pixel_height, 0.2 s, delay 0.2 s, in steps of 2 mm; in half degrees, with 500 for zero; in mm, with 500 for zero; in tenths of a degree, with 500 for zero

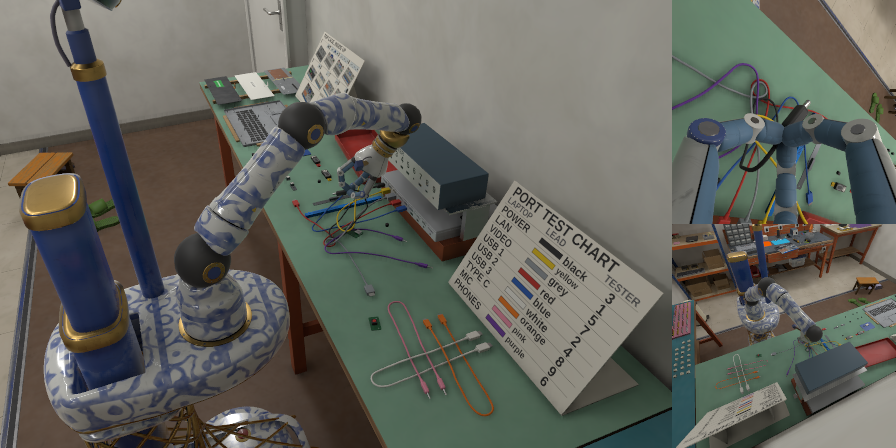R 8 760 1233, -58 81 0, -38 -27 88, 0, tips 0 -8 133, 6 3 130, -7 6 134. Base. Camera 1722, -2 57 82, 100 3 0

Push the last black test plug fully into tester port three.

R347183486500555501516t500520483i480488479m524483472 B500500500
